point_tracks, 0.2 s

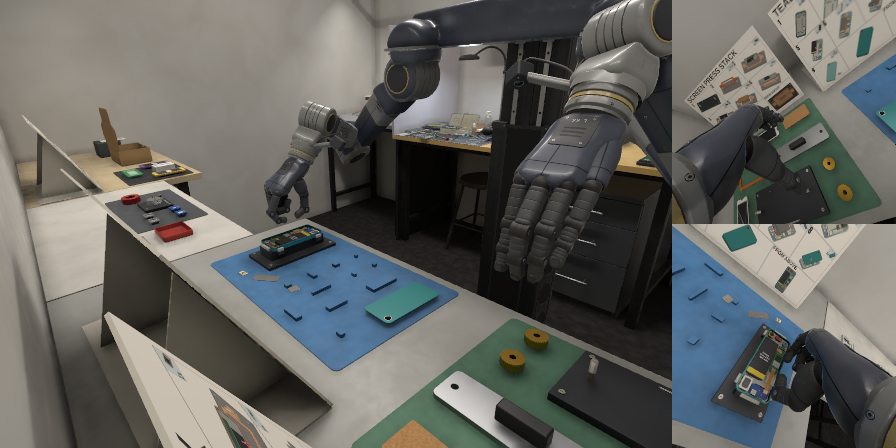R -101 -6 882, 9 91 40, -77 32 -55, 10, tips 18 29 107, 18 65 108, 6 43 74, -10 40 66, -21 39 60. L 218 22 427, 5 92 38, 77 -28 57, 96, tips 15 12 123, 21 -106 124, 4 -106 125, -13 -107 122, -28 -104 102. Base. Camera 386, -5 -92 -38
0: (282.6, 168.7, 0.834)
1: (295.6, 218.3, 0.891)
2: (284.4, 222.5, 0.874)
3: (0.018, 0.029, 0.107)
4: (0.018, 0.065, 0.108)
5: (0.006, 0.043, 0.074)
6: (-0.010, 0.040, 0.066)
7: (-0.021, 0.039, 0.060)
10: (552.6, 131.7, 0.382)
11: (559.1, 227.9, 0.461)
12: (507.5, 261.1, 0.394)
13: (0.015, 0.012, 0.123)
14: (0.021, -0.106, 0.124)
15: (0.004, -0.106, 0.125)
16: (-0.013, -0.107, 0.122)
17: (-0.028, -0.104, 0.102)
base: (0.000, 0.000, 0.000)

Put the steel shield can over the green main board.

0: (282.4, 171.8, 0.808)
1: (295.8, 222.7, 0.865)
2: (283.5, 227.2, 0.848)
3: (0.018, 0.028, 0.107)
10: (552.6, 131.9, 0.382)
11: (559.0, 228.1, 0.461)
12: (507.4, 261.2, 0.394)
